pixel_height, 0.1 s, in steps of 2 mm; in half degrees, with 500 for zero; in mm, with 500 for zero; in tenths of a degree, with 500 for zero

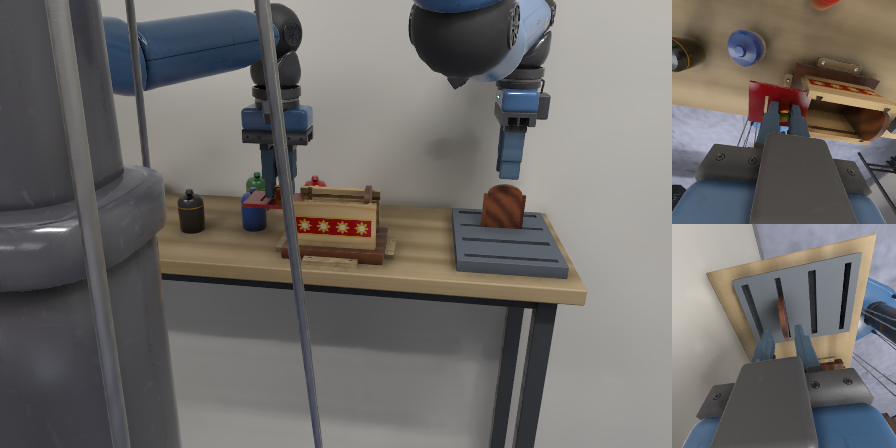R 267 236 840, 0 100 0, -16 0 -99, 31. L -84 260 807, 0 100 0, 99 0 -16, 17. Base. Camera 1172, 0 37 93, 100 0 0

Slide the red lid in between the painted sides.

R507167468 L283187457500500500483 B500500500
